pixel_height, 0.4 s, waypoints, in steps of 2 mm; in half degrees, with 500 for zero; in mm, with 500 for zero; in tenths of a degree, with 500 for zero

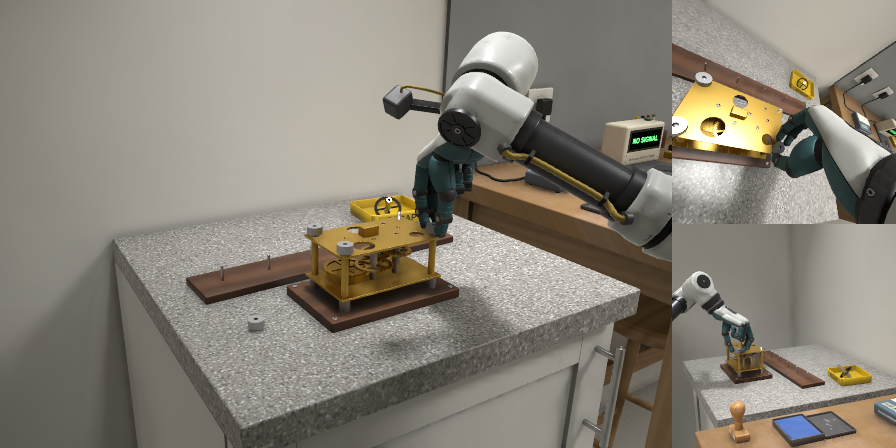R 132 251 742, 1 100 0, -21 0 98, 19, tips 16 30 124, 23 65 125, 6 63 124, -9 42 56, -22 41 51. Base. Camera 1227, 0 32 95, 100 0 0

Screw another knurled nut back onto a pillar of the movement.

R436222488499397500501t499499500i500500500m500501500r499499503l501498504 B500500500
